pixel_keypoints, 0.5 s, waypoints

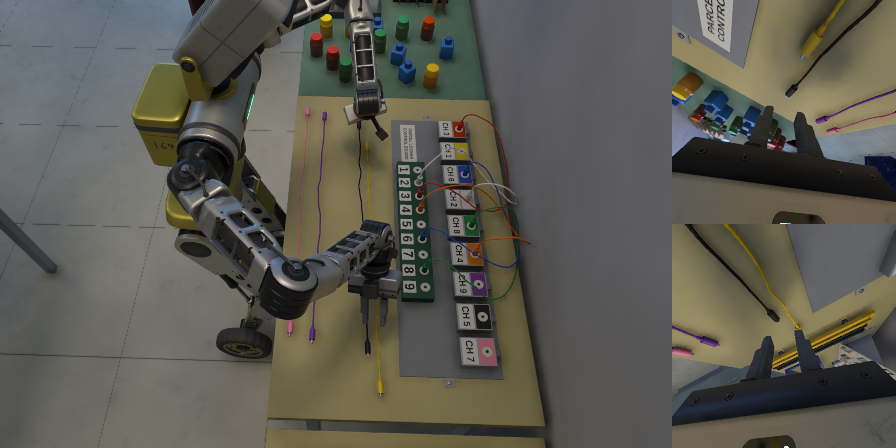R 87 217 1177, 2 92 38, 95 10 -29, 30. L 80 -319 1507, 0 -6 100, -95 31 2, 30. Base. Camera 1205, 0 -53 -85

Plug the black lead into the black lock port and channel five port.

R531581549520655520542655533 L526352534515346528532346529 B500500500
